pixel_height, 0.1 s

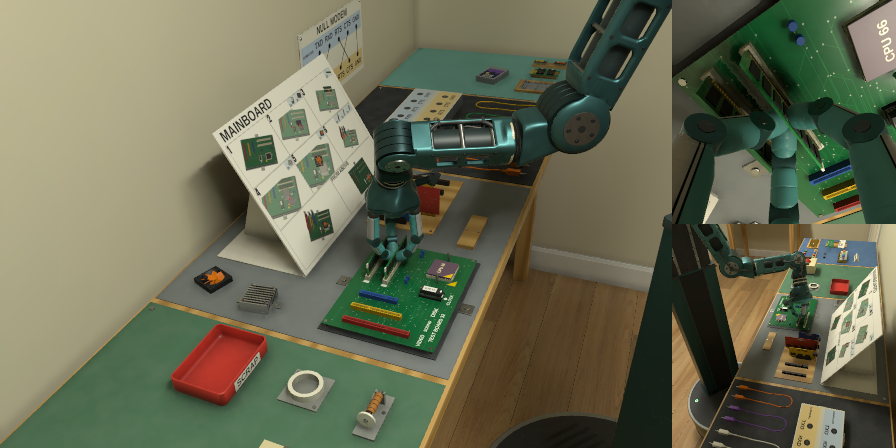R 56 685 960, 0 100 -7, 6 -7 -100, 0, tips 0 -5 148, 9 5 151, -5 3 150. Base. Camera 723, -4 54 84, 100 7 0

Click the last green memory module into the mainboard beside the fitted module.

R393251041500500500554t500532472i456475448m540477451 B500500500
